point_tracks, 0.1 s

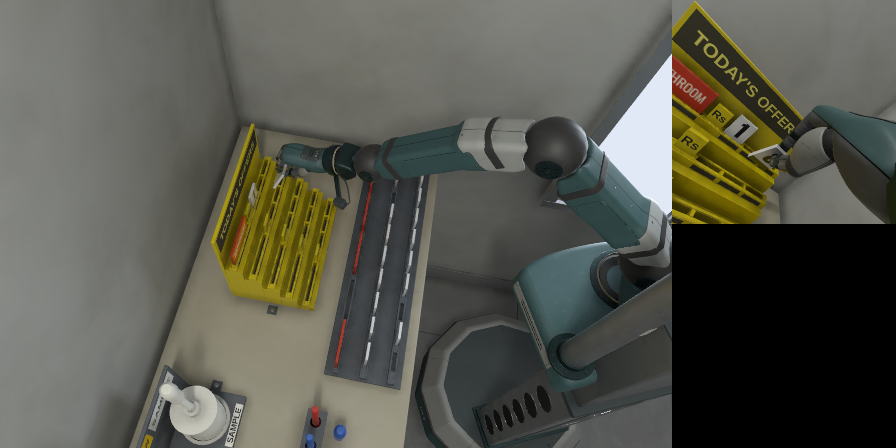R -121 -122 1215, -46 20 86, -82 -48 -33, 0, tips 16 37 124, 16 53 126, 6 45 63. Base. Camera 1245, 3 -47 -88
0: (303.9, 152.6, 1.112)
1: (285.8, 171.6, 1.219)
2: (278.3, 167.2, 1.212)
3: (0.016, 0.037, 0.124)
4: (0.016, 0.053, 0.126)
5: (0.006, 0.045, 0.063)
base: (0.000, 0.000, 0.000)

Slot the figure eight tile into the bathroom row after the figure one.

0: (293.4, 152.8, 1.115)
1: (274.1, 171.5, 1.219)
2: (266.8, 166.9, 1.212)
3: (0.017, 0.049, 0.121)
4: (0.019, 0.042, 0.122)
5: (0.006, 0.045, 0.064)
